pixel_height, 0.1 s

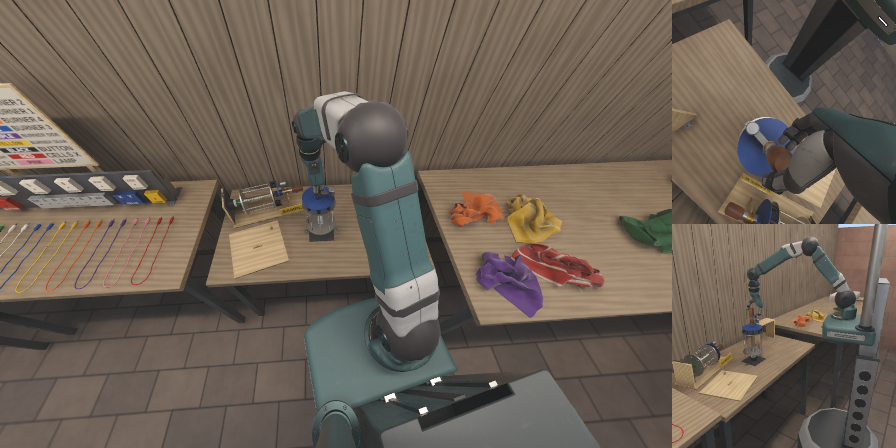R -71 576 612, -11 80 59, 15 60 -79, 49, tips 15 15 125, 21 79 125, 4 78 125. Camera 926, 0 82 58, 100 0 0

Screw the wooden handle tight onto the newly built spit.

R316178350500501500498t500503500i500497500m500498500
